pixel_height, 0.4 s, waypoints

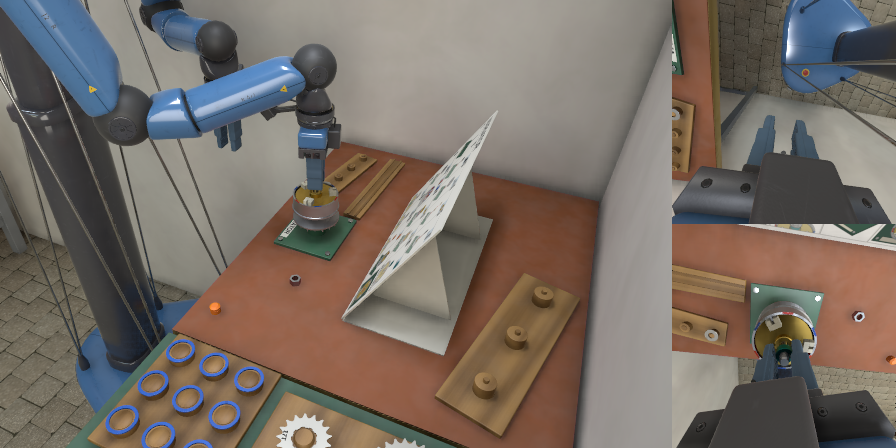R -32 570 862, 0 100 0, -11 0 -99, 20. L -227 589 1035, 0 100 0, -92 0 40, 24. Base. Camera 704, 1 62 79, 100 -1 0

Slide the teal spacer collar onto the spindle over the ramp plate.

R315182126500500500480 L228141115500500500500 B500500500
